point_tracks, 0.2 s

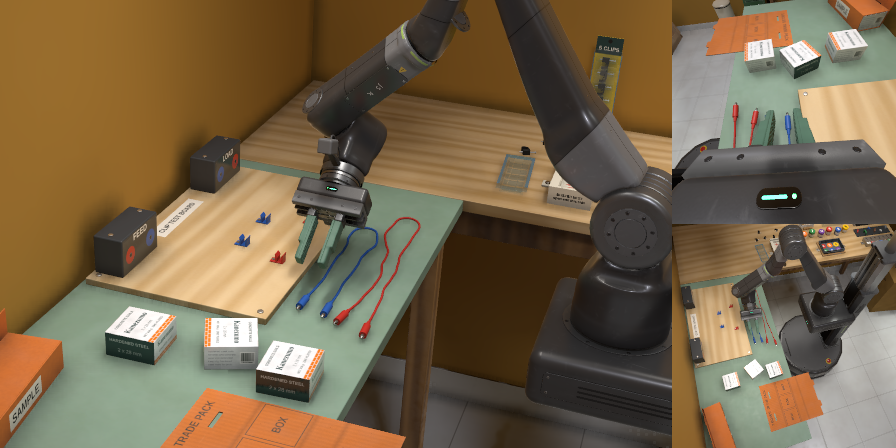R -35 49 1652, -31 86 -41, -94 -20 29, 26. Base. Camera 1662, 5 -89 -45
0: (336.3, 188.4, 1.701)
1: (325.6, 258.9, 1.645)
2: (297.4, 252.6, 1.658)
base: (0.000, 0.000, 0.000)

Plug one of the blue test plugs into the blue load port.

0: (332.7, 193.1, 1.706)
1: (322.6, 263.6, 1.649)
2: (294.4, 257.4, 1.662)
